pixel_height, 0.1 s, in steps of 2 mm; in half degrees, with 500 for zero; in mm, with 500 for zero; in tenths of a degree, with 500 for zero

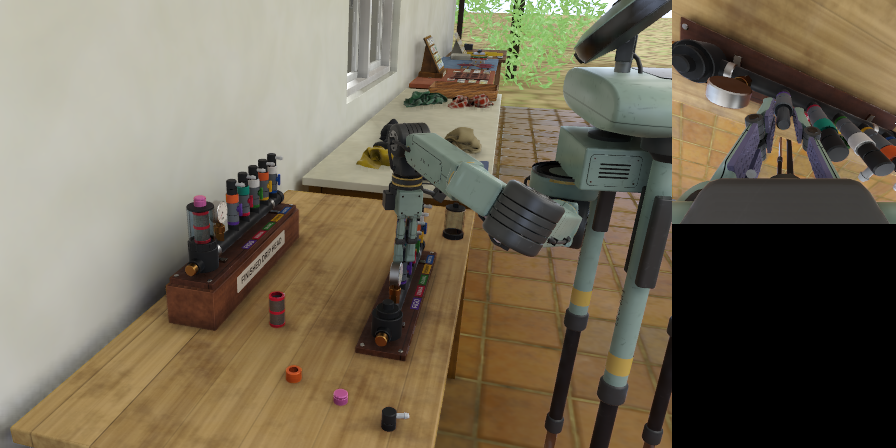R 155 520 1178, 0 100 0, -13 0 99, 23. Base. Camera 1459, 1 36 93, 100 -2 0

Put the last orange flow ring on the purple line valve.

R402247473500500500498 B500500500
